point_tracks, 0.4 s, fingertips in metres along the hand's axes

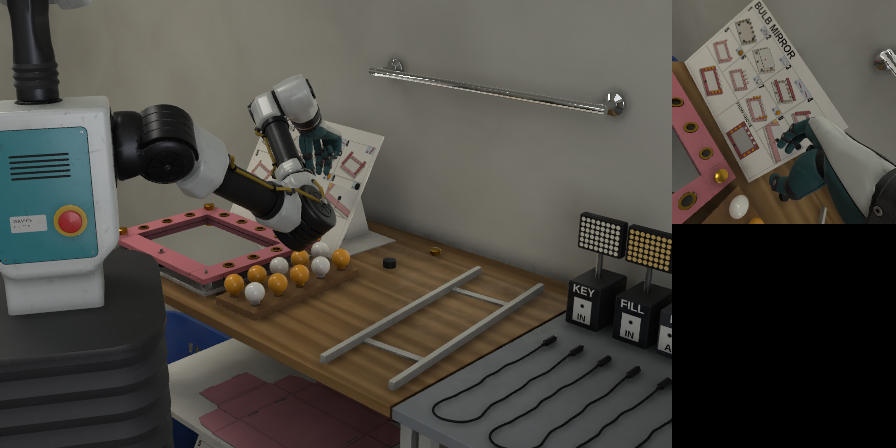R -40 -114 2029, 8 94 33, 38 -34 86, 39, tips 15 20 124, 24 74 125, 6 74 125, -10 40 66, -22 39 59. Base. Camera 779, -1 -94 -34
0: (311.7, 118.4, 1.990)
1: (311.4, 175.4, 2.004)
2: (321.9, 167.8, 2.055)
3 thumb: (0.015, 0.020, 0.124)
4 index: (0.024, 0.074, 0.125)
5 middle: (0.006, 0.074, 0.125)
6 ring: (-0.010, 0.040, 0.066)
7 little: (-0.022, 0.039, 0.059)
base: (0.000, 0.000, 0.000)

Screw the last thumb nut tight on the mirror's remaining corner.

0: (312.3, 137.2, 2.004)
1: (311.9, 193.8, 2.018)
2: (322.3, 185.7, 2.069)
